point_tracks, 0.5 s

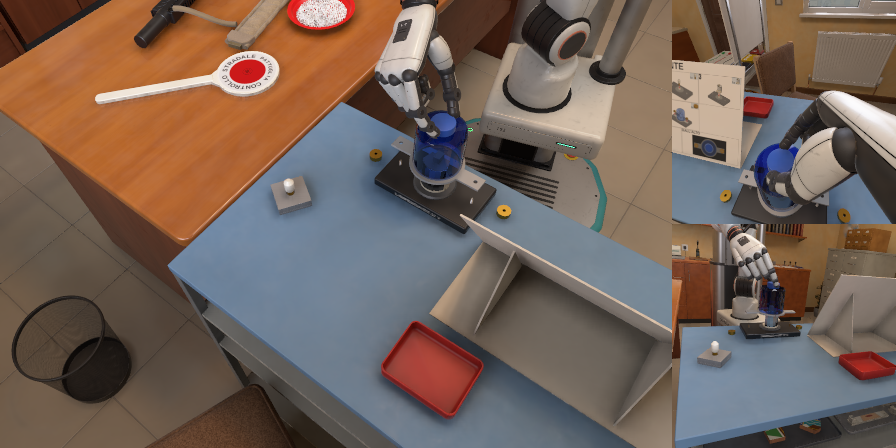R 190 -188 989, 46 77 44, -66 63 -41, 22, tips 21 36 176, 21 96 178, 9 62 95, -14 58 84, -30 57 76. Base. Camera 926, -5 -56 -82
0: (414.3, 56.9, 0.936)
1: (448.0, 111.2, 0.997)
2: (434.4, 124.1, 0.980)
3: (0.021, 0.036, 0.176)
4: (0.021, 0.096, 0.178)
5: (0.009, 0.062, 0.095)
6: (-0.014, 0.058, 0.084)
7: (-0.030, 0.057, 0.076)
base: (0.000, 0.000, 0.000)

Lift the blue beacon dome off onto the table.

0: (376.9, 46.3, 0.873)
1: (412.7, 107.3, 0.931)
2: (403.2, 115.9, 0.920)
3: (0.024, 0.054, 0.172)
4: (0.024, 0.078, 0.173)
5: (0.009, 0.064, 0.089)
6: (-0.015, 0.060, 0.080)
7: (-0.030, 0.059, 0.072)
